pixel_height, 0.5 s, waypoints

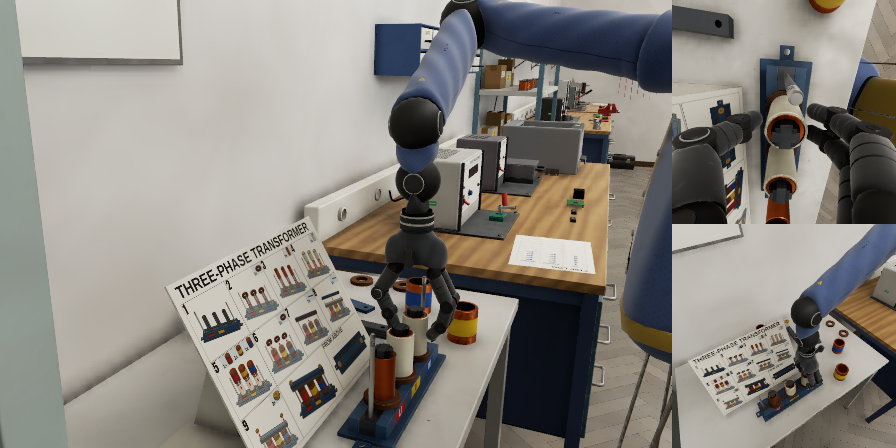R 147 455 1009, 2 100 -1, 91 -2 -40, 54, tips 0 -39 176, 15 38 178, -15 37 178. Base. Camera 551, 0 26 97, 100 -1 0

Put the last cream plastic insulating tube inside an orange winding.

R410274186500500500501t500500500i500500500m500500500 B500500500
